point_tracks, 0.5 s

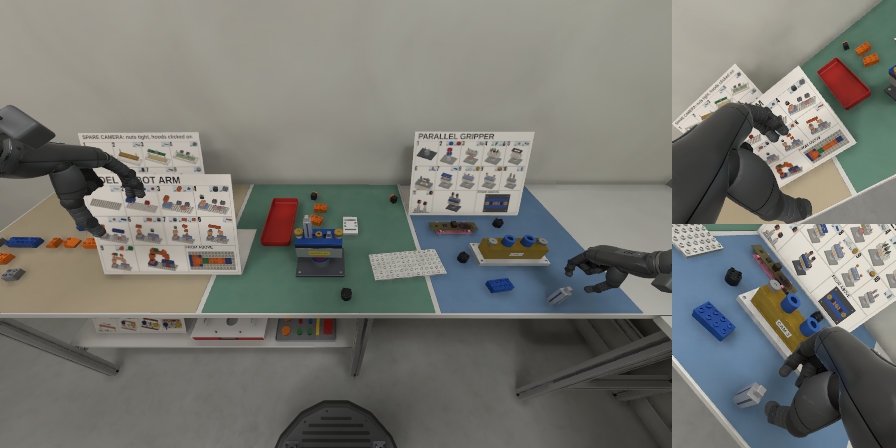R 613 141 599, 1 70 71, -34 -67 66, 18, tips 15 24 124, 15 71 125, 7 44 74, -10 41 66, -22 39 59. L -358 -26 389, 0 71 71, 0 71 -71, 76, tips 15 -1 124, 24 -92 125, 6 -92 125, -10 -40 66, -22 -39 59. Base. Head 0 45. Camera 1472, 0 -71 -71
0: (619.4, 249.4, 0.514)
1: (587.1, 285.7, 0.586)
2: (571.6, 273.0, 0.612)
3: (0.015, 0.024, 0.124)
4: (0.015, 0.071, 0.125)
5: (0.007, 0.044, 0.074)
6: (-0.010, 0.041, 0.066)
7: (-0.022, 0.039, 0.059)
10: (54.0, 136.3, 0.304)
11: (94.2, 228.7, 0.355)
12: (133.1, 189.4, 0.423)
13: (0.015, -0.001, 0.124)
14: (0.024, -0.092, 0.125)
15: (0.006, -0.092, 0.125)
16: (-0.010, -0.040, 0.066)
17: (-0.022, -0.039, 0.059)
base: (0.000, 0.000, 0.000)
head: (0.001, 0.784)

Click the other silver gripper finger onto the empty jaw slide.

0: (604.3, 259.7, 0.536)
1: (573.8, 293.8, 0.608)
2: (561.4, 280.7, 0.635)
4: (0.015, 0.069, 0.125)
6: (-0.010, 0.041, 0.065)
7: (-0.021, 0.039, 0.059)
10: (53.9, 136.3, 0.304)
11: (94.1, 228.7, 0.355)
12: (133.1, 189.4, 0.423)
13: (0.015, 0.000, 0.124)
14: (0.024, -0.093, 0.125)
16: (-0.010, -0.040, 0.065)
17: (-0.021, -0.039, 0.059)
head: (0.000, 0.784)
